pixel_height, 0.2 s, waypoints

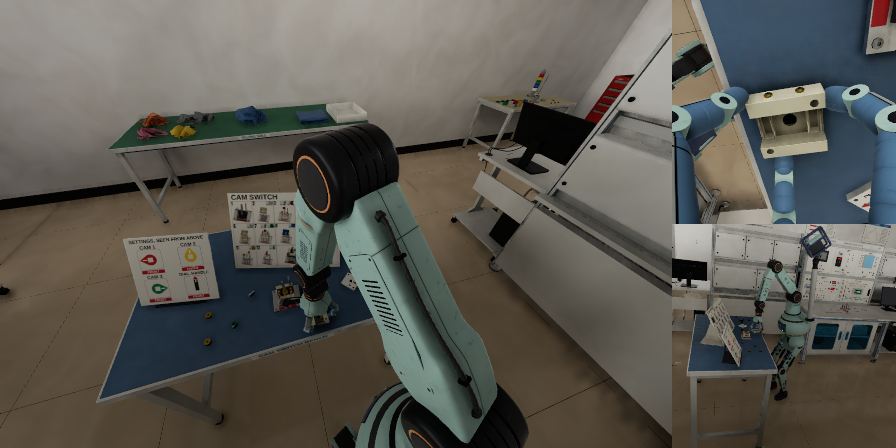R -61 722 336, 0 100 0, 37 0 93, 65, tips 0 -40 147, 36 21 146, -35 20 146. Base. Camera 747, 0 68 74, 100 0 0

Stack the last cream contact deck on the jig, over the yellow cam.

R314308072500476500485t500506499i493495498m506496499 B500500500
